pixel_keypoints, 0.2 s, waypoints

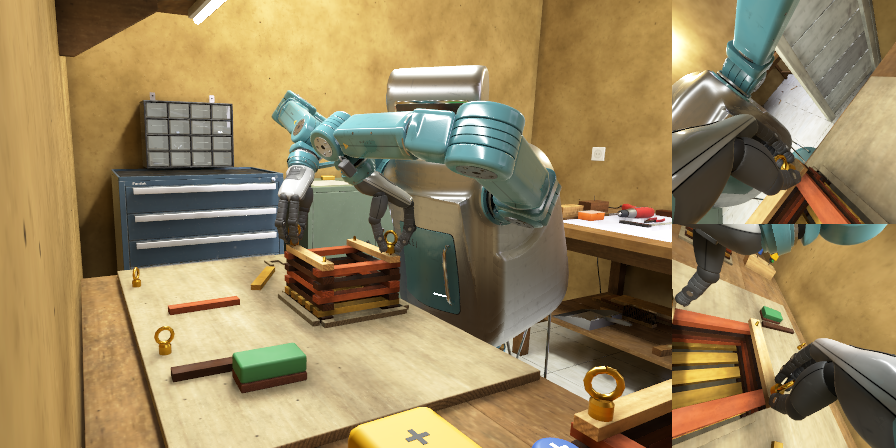R -79 22 976, -2 98 17, -36 15 -92, 15, tips 15 33 123, 21 64 125, 3 63 125. L 102 38 909, -1 99 17, -97 3 -24, 14, tips 16 -32 125, 21 -58 125, 4 -62 126. Base. Camera 338, 1 -98 -18

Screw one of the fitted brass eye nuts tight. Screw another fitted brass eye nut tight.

R459424501455511510463518493t500490501i500509499m500508500 L556432498546534477560525518t499510500i500488500m500487499 B500500500
